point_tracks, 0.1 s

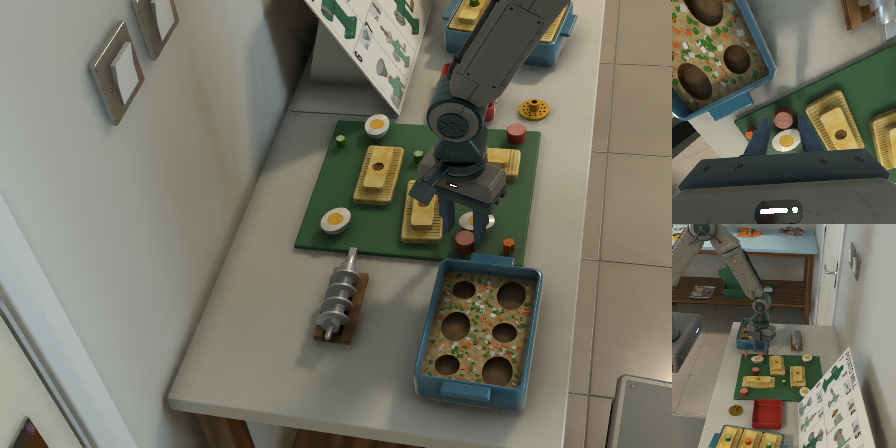R 183 6 1353, 13 69 72, -81 -34 47, 39. Base. Camera 1047, -13 -68 -72
0: (460.3, 165.7, 1.267)
1: (481.7, 234.2, 1.339)
2: (445.2, 220.1, 1.367)
base: (0.000, 0.000, 0.000)

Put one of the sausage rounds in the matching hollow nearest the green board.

0: (461.1, 172.3, 1.275)
1: (482.4, 240.1, 1.346)
2: (446.1, 225.9, 1.374)
